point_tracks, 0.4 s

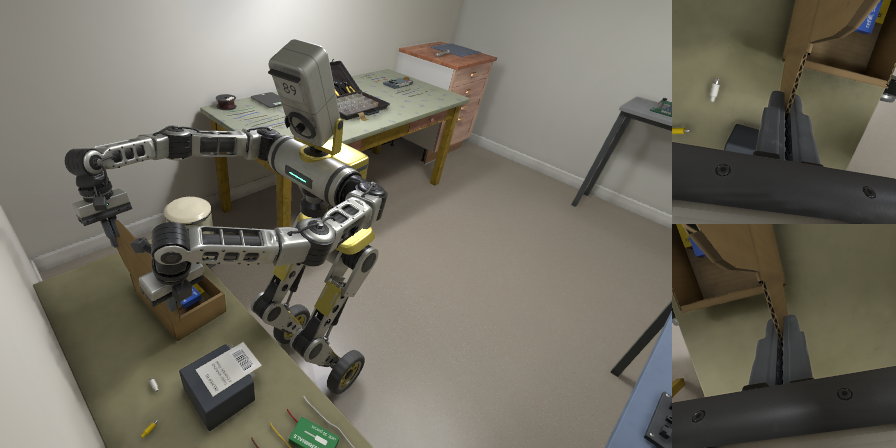R -553 43 999, 9 88 46, -70 39 -61, 2. L -349 172 855, -26 66 71, 67 -40 62, 2. Base. Camera 843, 8 -80 -60
0: (98.3, 196.6, 0.944)
1: (120.2, 238.3, 1.006)
2: (111.2, 241.9, 0.993)
10: (171.3, 270.9, 0.771)
11: (177.8, 300.1, 0.862)
12: (168.3, 305.5, 0.849)
base: (0.000, 0.000, 0.000)

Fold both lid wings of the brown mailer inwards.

0: (102.0, 195.6, 0.949)
1: (122.0, 238.1, 1.007)
2: (113.6, 240.9, 0.996)
10: (174.6, 268.6, 0.776)
11: (178.5, 298.8, 0.865)
12: (170.6, 304.2, 0.852)
